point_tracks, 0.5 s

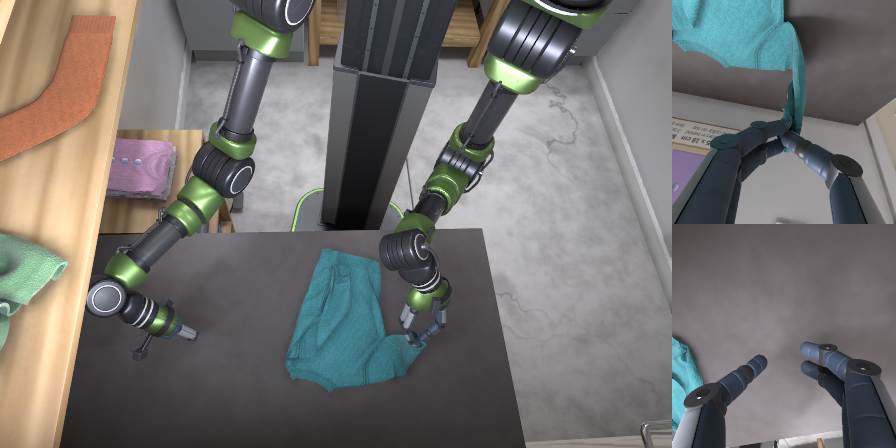R -359 249 1035, 5 45 89, -96 -23 17, 36, tips 0 -27 146, 12 26 147, -12 26 147. L 179 245 976, -9 88 47, 98 0 18, 0, tips 0 6 143, 12 -6 145, -12 -6 145. Base. Camera 1186, 7 -42 -91
0: (156.7, 318.8, 0.927)
1: (188.8, 335.7, 1.030)
2: (166.7, 329.1, 1.039)
3: (0.000, -0.027, 0.146)
4: (0.012, 0.026, 0.147)
5: (-0.012, 0.026, 0.147)
10: (428.7, 292.1, 0.919)
11: (422.7, 336.7, 0.978)
12: (413.9, 337.1, 0.974)
13: (0.000, 0.006, 0.143)
14: (0.012, -0.006, 0.145)
15: (-0.012, -0.006, 0.145)
base: (0.000, 0.000, 0.000)

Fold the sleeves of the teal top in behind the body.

0: (147.6, 318.7, 0.927)
1: (180.1, 335.7, 1.029)
2: (158.3, 328.4, 1.039)
10: (394.5, 282.5, 0.874)
11: (393.1, 331.5, 0.929)
12: (383.1, 329.8, 0.932)
13: (0.000, 0.001, 0.141)
14: (0.012, -0.002, 0.143)
15: (-0.012, -0.003, 0.143)
